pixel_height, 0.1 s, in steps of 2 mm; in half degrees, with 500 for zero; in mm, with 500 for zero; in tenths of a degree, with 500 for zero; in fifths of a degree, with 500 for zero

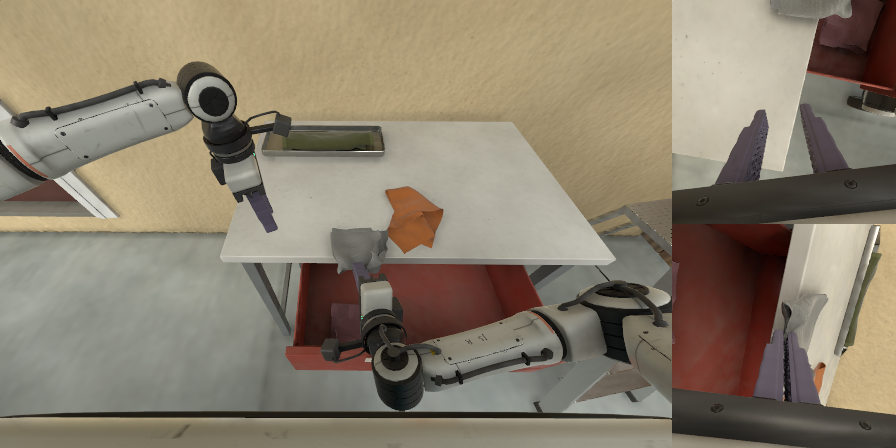R 51 517 275, -12 50 86, -6 -87 49, 3. L -142 417 344, 11 99 0, 34 -4 -94, 39. Base. Head 0 52. Camera 1329, 0 79 62, 100 0 0

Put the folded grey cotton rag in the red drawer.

R358269406502500500515 B500500500 E500501
